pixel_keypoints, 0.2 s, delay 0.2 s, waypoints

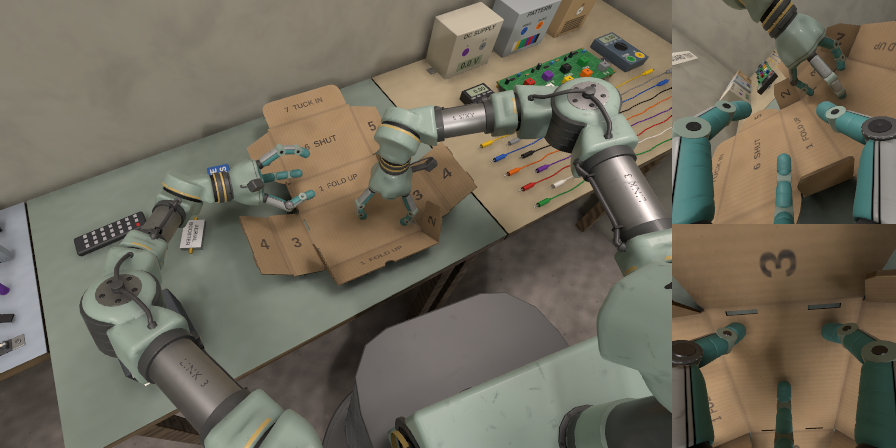R 112 -37 898, -1 53 85, -17 84 -52, 89, tips 0 -53 147, 45 26 147, -45 26 147. L -70 -104 824, 92 -20 34, 30 91 -28, 77, tips 0 46 146, 40 -23 147, -40 -23 147. Base. Camera 763, 1 -52 -85

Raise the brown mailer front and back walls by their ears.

R555429509551451506546505511t500500500i501500500m500500500 L407442523469461522455399524t500500500i500500500m500500500 B500500500
